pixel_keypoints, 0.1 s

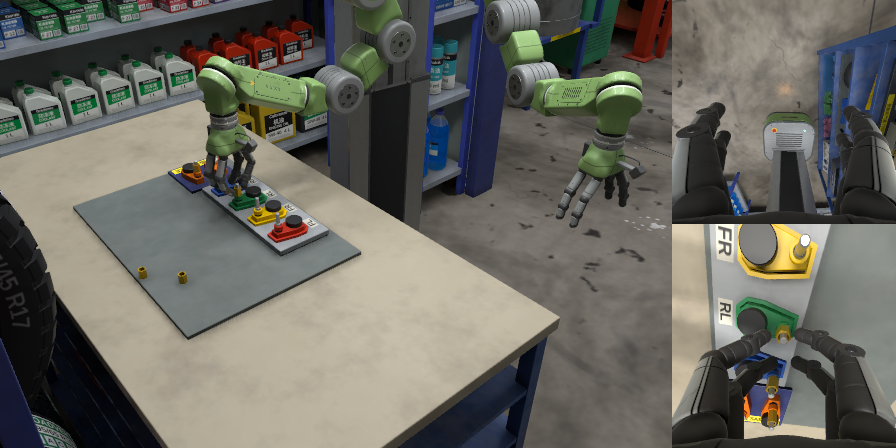R -237 -89 1492, 1 83 55, -62 44 -65, 25, tips 17 -21 146, 18 19 146, -18 16 145, -18 -16 145. L 544 -35 1390, 1 83 56, -86 30 -42, 126, tips 18 74 147, 18 -74 147, -18 -74 147, -18 74 147. Base. Camera 826, -1 -83 -55

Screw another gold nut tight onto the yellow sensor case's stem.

R390369500404433501387447498t501500501i500501500m500505501r500495501 L765399500729489500776459500 B500500500
